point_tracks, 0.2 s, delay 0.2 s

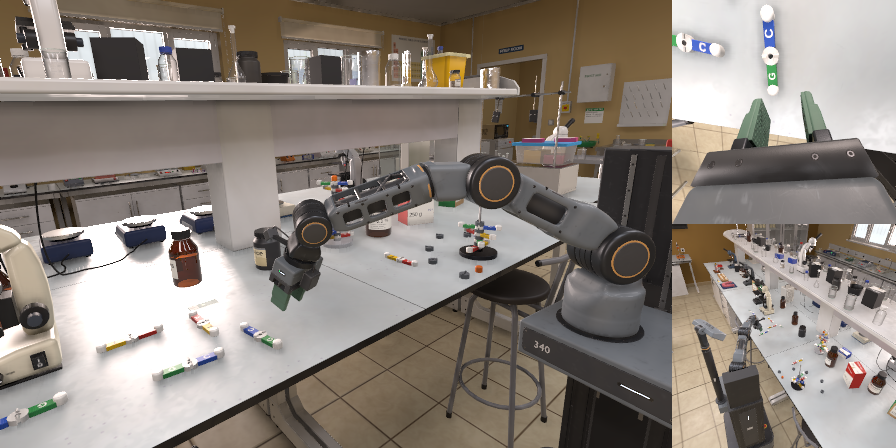R -103 153 815, -30 83 47, 56 -25 79, 40. Base. Camera 1369, -5 -96 -26
0: (301.5, 250.5, 0.758)
1: (276.9, 301.2, 0.791)
2: (295.8, 289.9, 0.839)
base: (0.000, 0.000, 0.000)

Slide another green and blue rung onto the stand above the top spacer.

0: (302.0, 250.2, 0.758)
1: (277.3, 300.9, 0.791)
2: (296.1, 289.7, 0.839)
base: (0.046, -0.001, -0.029)
